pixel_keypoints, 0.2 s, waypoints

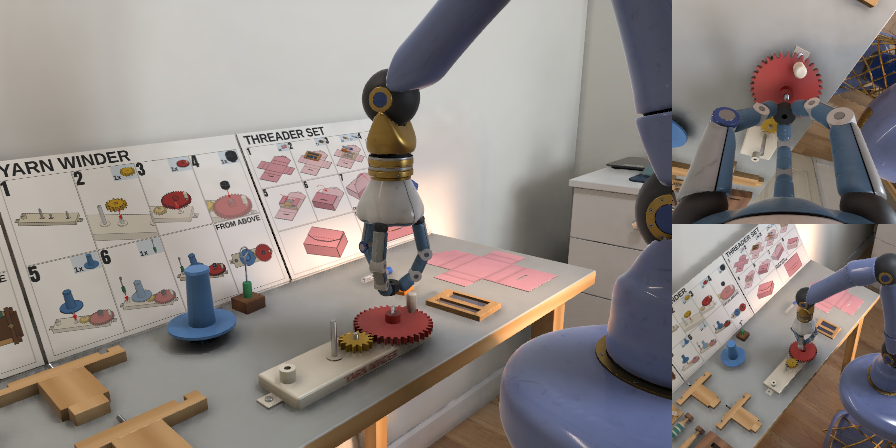R 75 81 786, 2 97 26, 59 20 -78, 19, tips 0 -17 146, 16 9 145, -15 8 145. Base. Camera 378, -3 -96 -26

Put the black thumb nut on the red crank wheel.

R555466502549587496562594511t500516492i481489488m519489489 B500500500
